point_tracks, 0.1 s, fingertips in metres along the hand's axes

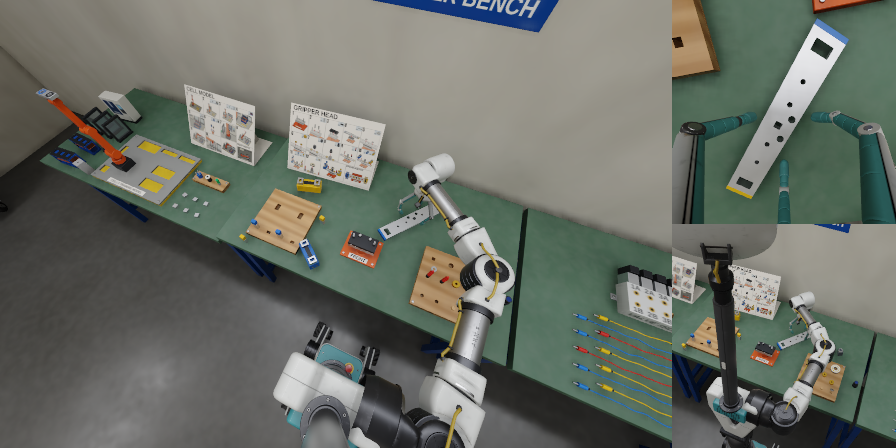R 337 -47 1071, 0 47 88, -44 -79 42, 93, tips 0 -53 200, 46 27 200, -45 27 200. Base. Camera 972, 0 -47 -88
0: (421.9, 196.3, 0.965)
1: (421.2, 222.5, 1.047)
2: (406.1, 202.1, 1.095)
3 thumb: (0.000, -0.053, 0.200)
4 index: (0.046, 0.027, 0.200)
5 middle: (-0.045, 0.027, 0.200)
base: (0.000, 0.000, 0.000)

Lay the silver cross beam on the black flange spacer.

0: (421.7, 197.4, 0.973)
1: (421.1, 223.2, 1.055)
2: (405.7, 202.9, 1.103)
5 middle: (-0.046, 0.027, 0.200)
